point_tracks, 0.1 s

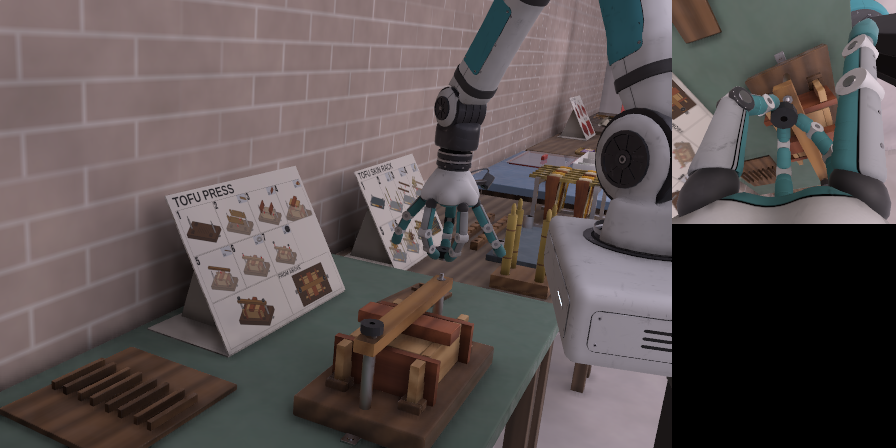R 192 46 1260, -7 96 27, -26 24 -93, 28, tips 0 -23 146, 98 -32 141, 12 18 146, -13 17 146, -90 -29 145. Base. Camera 563, 7 -96 -26
0: (450.4, 183.3, 1.227)
1: (444.2, 245.3, 1.282)
2: (441.0, 252.8, 1.237)
3: (0.000, -0.023, 0.146)
4: (0.098, -0.032, 0.141)
5: (0.012, 0.018, 0.146)
6: (-0.013, 0.017, 0.146)
7: (-0.090, -0.029, 0.145)
base: (0.000, 0.000, 0.000)

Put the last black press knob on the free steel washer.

0: (450.1, 192.7, 1.226)
1: (443.4, 255.8, 1.273)
2: (441.9, 261.2, 1.241)
3: (0.000, -0.012, 0.141)
4: (0.100, -0.033, 0.139)
5: (0.008, 0.009, 0.141)
6: (-0.008, 0.011, 0.142)
7: (-0.089, -0.029, 0.145)
